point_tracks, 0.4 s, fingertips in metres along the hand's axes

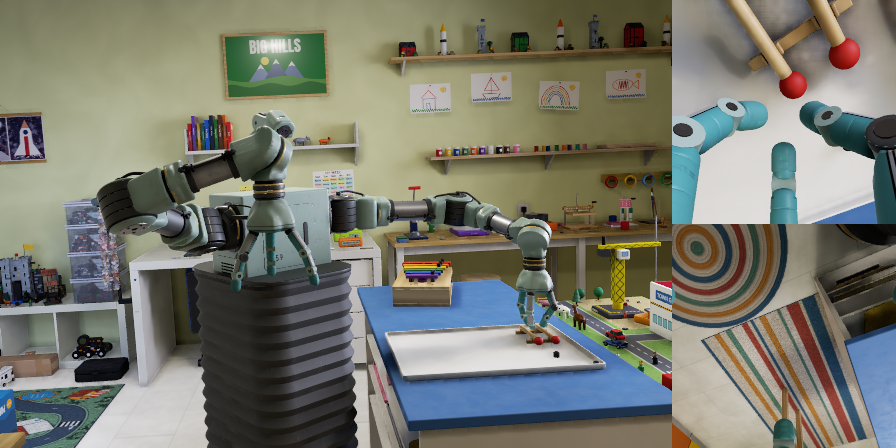R -117 101 1187, 5 99 11, 77 -11 62, 142, tips 0 -82 147, 71 41 147, -71 41 147. L 542 268 1710, 4 99 12, 100 -4 -2, 26, tips 0 21 147, 18 -11 147, -18 -11 146. Base. Camera 557, -5 -99 -11
0: (269.4, 213.3, 1.173)
1: (235.6, 283.5, 1.136)
2: (307.3, 269.8, 1.238)
3 thumb: (0.000, -0.082, 0.147)
4 index: (0.071, 0.041, 0.147)
5 middle: (-0.071, 0.041, 0.147)
10: (533.4, 278.2, 1.696)
11: (542.1, 321.1, 1.710)
12: (525.2, 321.8, 1.711)
13 thumb: (0.000, 0.021, 0.147)
14 index: (0.018, -0.011, 0.147)
15 middle: (-0.018, -0.011, 0.146)
base: (0.000, 0.000, 0.000)

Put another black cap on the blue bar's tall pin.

0: (269.2, 213.4, 1.173)
1: (235.4, 283.6, 1.136)
2: (307.2, 270.0, 1.237)
10: (553.9, 293.5, 1.616)
11: (563.1, 338.4, 1.629)
12: (545.6, 339.2, 1.630)
13 thumb: (0.000, 0.020, 0.147)
14 index: (0.018, -0.011, 0.146)
15 middle: (-0.018, -0.010, 0.146)
